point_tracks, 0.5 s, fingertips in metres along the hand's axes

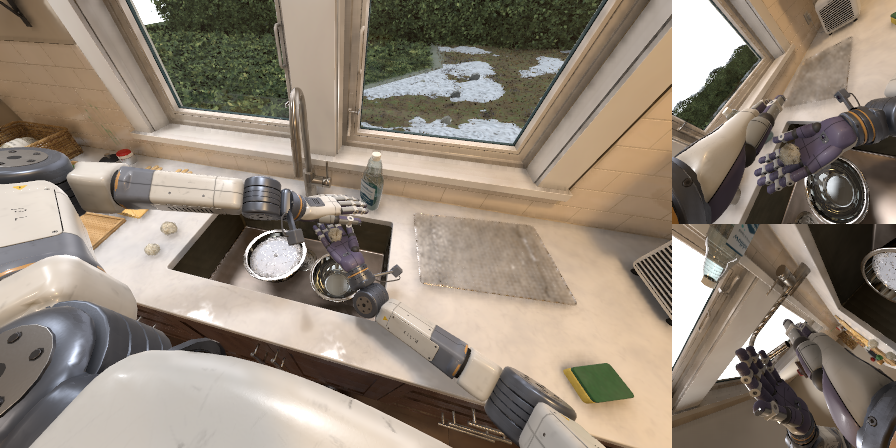R 13 -18 580, -22 -90 -38, -42 -26 87, 30, tips 56 104 74, 27 143 97, 5 154 102, -18 145 98, -40 121 88. L -6 21 592, 20 57 80, -85 50 -14, 30, tips 56 -104 74, 27 -143 97, 5 -154 102, -18 -144 98, -40 -123 86. Base. Head 22 48. Camera 1547, 0 -67 -74
0: (349.1, 255.0, 0.625)
1: (344.2, 218.2, 0.558)
2: (335.8, 213.7, 0.601)
3 thumb: (0.056, 0.104, 0.074)
4 index: (0.027, 0.143, 0.097)
5 middle: (0.005, 0.154, 0.102)
6 ring: (-0.018, 0.145, 0.098)
7 little: (-0.040, 0.121, 0.088)
10: (321.3, 201.6, 0.496)
11: (324.5, 235.5, 0.589)
12: (340.6, 226.1, 0.596)
13 thumb: (0.056, -0.104, 0.074)
14 index: (0.027, -0.143, 0.097)
15 middle: (0.005, -0.154, 0.102)
16 ring: (-0.018, -0.144, 0.098)
17 little: (-0.040, -0.123, 0.086)
base: (0.000, 0.000, 0.000)
head: (0.385, 0.839)

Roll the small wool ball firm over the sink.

0: (349.2, 255.0, 0.625)
1: (344.4, 218.2, 0.558)
2: (335.9, 213.7, 0.601)
7 little: (-0.040, 0.123, 0.084)
10: (306.8, 227.6, 0.514)
11: (323.0, 250.7, 0.612)
12: (336.9, 239.3, 0.608)
13 thumb: (0.055, -0.104, 0.074)
16 ring: (-0.018, -0.145, 0.098)
17 little: (-0.040, -0.123, 0.085)
